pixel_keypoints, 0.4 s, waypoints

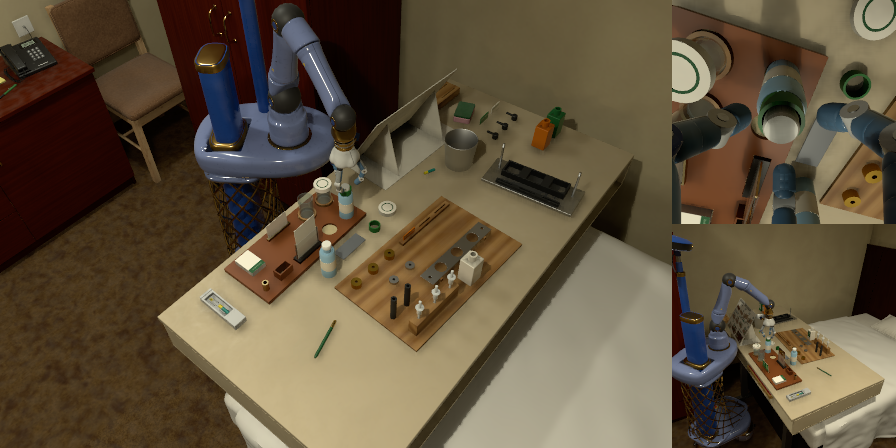R 31 -133 1867, 4 67 74, 59 58 -56, 52, tips 0 -34 146, 29 17 147, -29 17 146. Base. Camera 2332, -5 -67 -74

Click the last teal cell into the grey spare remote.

R508388494502423495516441495t500499500i501500500m500500500
